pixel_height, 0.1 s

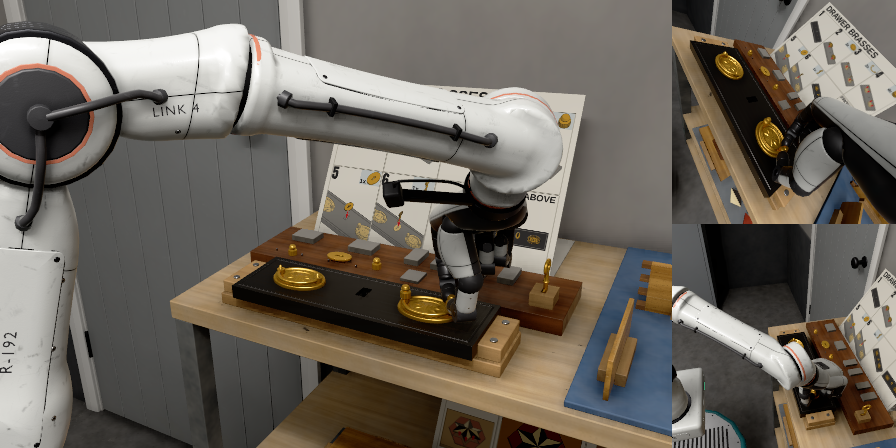R 138 421 753, 1 100 0, -3 0 100, 1, tips 24 50 154, 26 80 157, 9 64 90, -14 59 80, -31 59 72. Base. Camera 471, -1 37 93, 100 3 0

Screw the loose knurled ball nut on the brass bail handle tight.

R453309050500500500499t501506497i501494497m500500501r500501500l500500501 B500500500
